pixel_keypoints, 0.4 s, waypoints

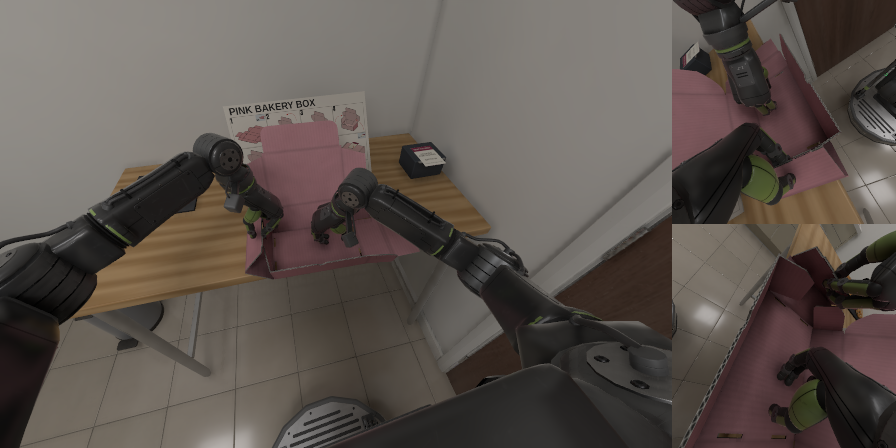R -4 39 688, 27 46 85, -96 8 27, 34, tips 15 22 124, 24 72 125, 6 71 125, -10 41 66, -22 39 60. L -184 25 607, -36 70 61, -86 -1 -51, 0, tips 14 -32 123, 22 -45 124, 6 -47 124, -10 -43 56, -22 -42 51. Base. Head -17 48. Camera 1421, 0 -67 -74

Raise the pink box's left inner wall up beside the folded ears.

R483490507509520503487522507t500500500i501507501m500500500l500500500 L442464529424519516431520517t504486496i499505497m500505497r500501500l501501501 B500500500
